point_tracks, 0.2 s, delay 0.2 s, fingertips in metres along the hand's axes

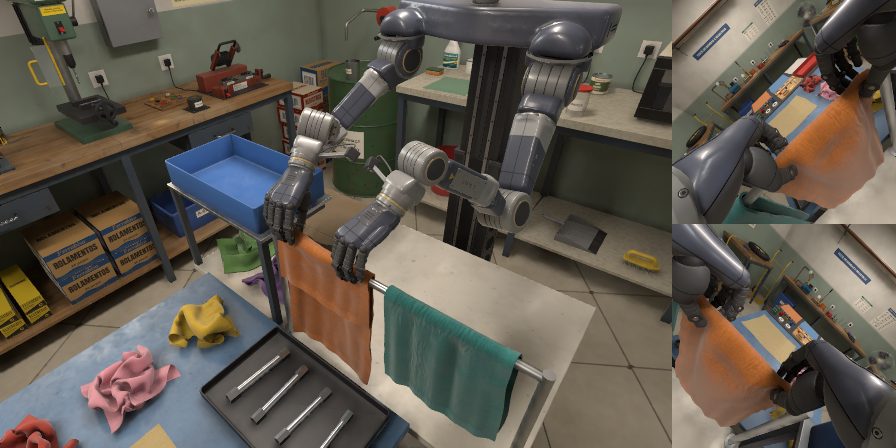R -90 23 835, -5 91 42, -44 36 -82, 18, tips 17 29 125, 21 63 126, 4 60 126, -12 55 122, -27 55 109. L 26 85 753, -12 86 49, 82 -19 53, 18, tips 17 -29 125, 21 -64 127, 4 -61 127, -13 -56 123, -28 -54 109. Base. Camera 845, -5 -81 -58
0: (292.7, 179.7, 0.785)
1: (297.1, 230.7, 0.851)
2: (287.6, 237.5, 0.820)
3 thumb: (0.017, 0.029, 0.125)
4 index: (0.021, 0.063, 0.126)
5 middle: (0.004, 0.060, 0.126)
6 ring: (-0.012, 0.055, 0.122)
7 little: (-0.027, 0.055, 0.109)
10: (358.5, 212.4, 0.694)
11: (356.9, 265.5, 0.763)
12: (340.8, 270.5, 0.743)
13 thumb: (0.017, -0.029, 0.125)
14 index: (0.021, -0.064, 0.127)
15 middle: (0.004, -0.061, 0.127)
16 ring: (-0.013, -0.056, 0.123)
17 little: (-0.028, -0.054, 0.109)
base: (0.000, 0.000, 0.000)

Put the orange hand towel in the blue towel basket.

0: (293.9, 175.6, 0.784)
1: (296.1, 228.5, 0.842)
2: (291.1, 232.0, 0.826)
3 thumb: (0.016, 0.044, 0.121)
4 index: (0.020, 0.053, 0.123)
5 middle: (0.004, 0.055, 0.124)
6 ring: (-0.012, 0.053, 0.121)
7 little: (-0.027, 0.056, 0.109)
10: (360.3, 204.3, 0.690)
11: (354.2, 259.8, 0.753)
12: (345.7, 262.2, 0.742)
13 thumb: (0.016, -0.043, 0.121)
14 index: (0.021, -0.052, 0.123)
15 middle: (0.004, -0.054, 0.124)
16 ring: (-0.012, -0.052, 0.121)
